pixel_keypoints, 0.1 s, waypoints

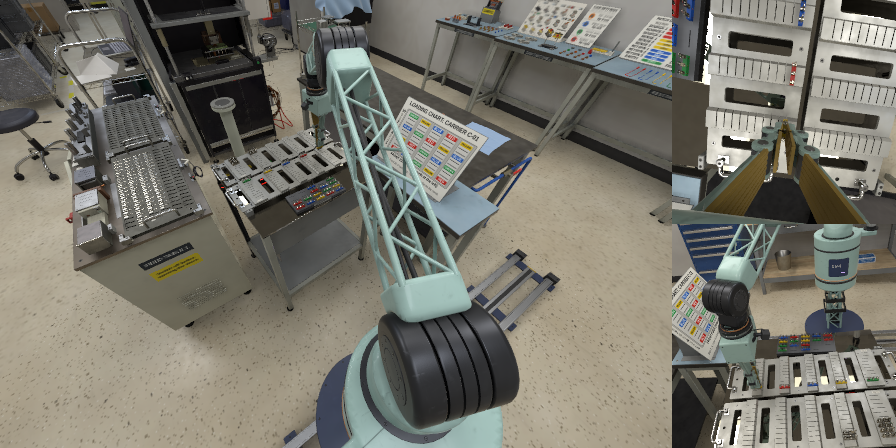R -83 -416 1269, 0 64 77, -62 -61 50, 6. Camera 795, 0 -64 -77

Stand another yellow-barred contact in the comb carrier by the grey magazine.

R481342503483377506482376500
